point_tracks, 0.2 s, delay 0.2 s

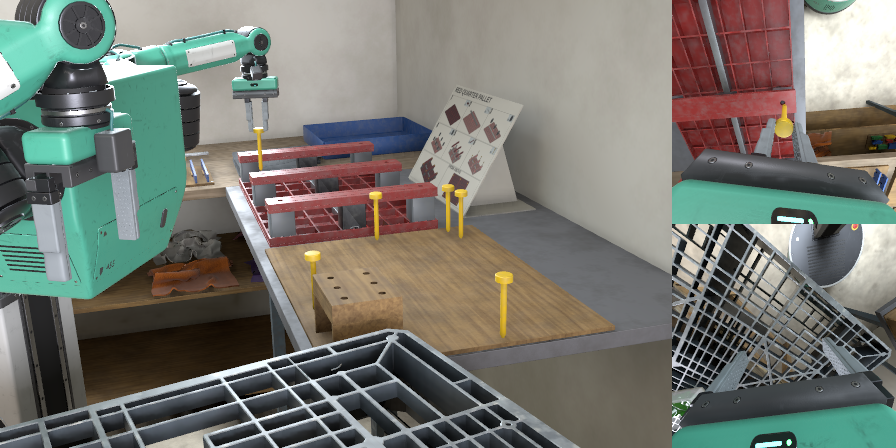R -232 21 774, 4 95 29, 29 -29 91, 110. L -196 -247 2022, 4 96 29, -100 3 4, 25. Base. Camera 576, -4 -95 -29
0: (77.9, 121.8, 0.739)
1: (53.9, 268.4, 0.715)
2: (129.7, 225.3, 0.834)
10: (254.0, 77.1, 1.987)
11: (248.4, 125.5, 2.023)
12: (266.3, 124.8, 2.021)
base: (0.000, 0.000, 0.000)

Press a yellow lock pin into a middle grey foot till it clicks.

10: (255.5, 83.8, 1.993)
11: (255.1, 131.8, 2.027)
12: (263.0, 131.5, 2.026)
